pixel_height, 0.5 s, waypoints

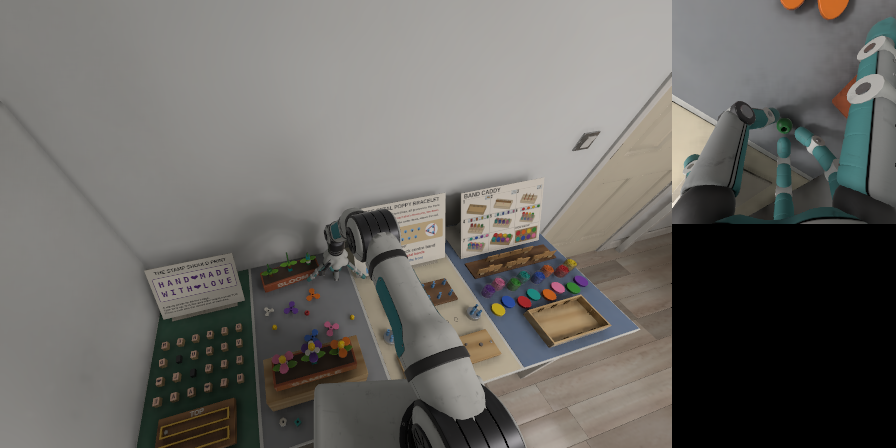R 1 988 654, 0 100 0, -6 0 100, 30, tips 0 -23 147, 111 -36 131, 13 19 146, -14 19 146, -113 -37 129. Base. Camera 1009, 0 73 69, 100 0 0

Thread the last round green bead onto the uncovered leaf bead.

R335272017500500500496t500504500i502499498m498497500r502498500l500500500 B500500500
